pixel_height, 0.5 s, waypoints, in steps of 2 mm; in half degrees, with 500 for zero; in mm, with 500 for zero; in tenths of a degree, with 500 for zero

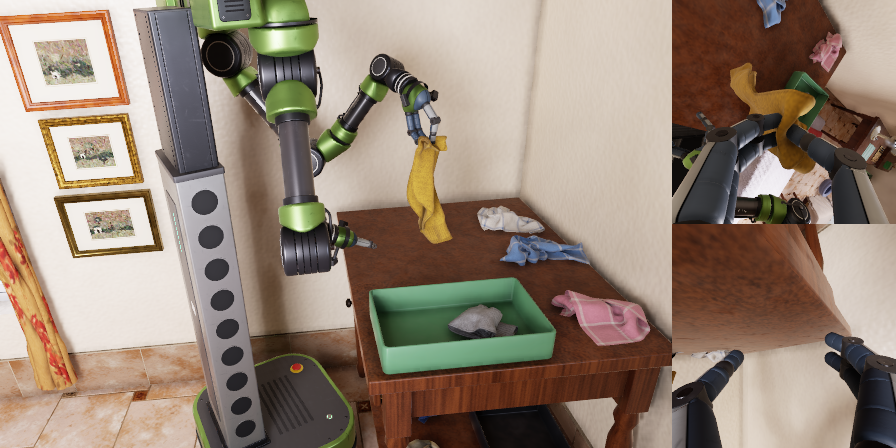R 24 718 1352, 41 56 72, -87 0 49, 89, tips 0 -54 145, 12 52 147, -12 53 146. L 223 392 1289, 27 88 -40, 49 -48 -73, 3, tips 0 10 142, 12 -10 144, -12 -9 144. Base. Camera 1542, -2 43 90, 100 5 0

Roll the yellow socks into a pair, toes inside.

R356241412500500500499t500500501i500500500m500500501 L436138581498498499497t500477487i500519491m500518491 B500500500
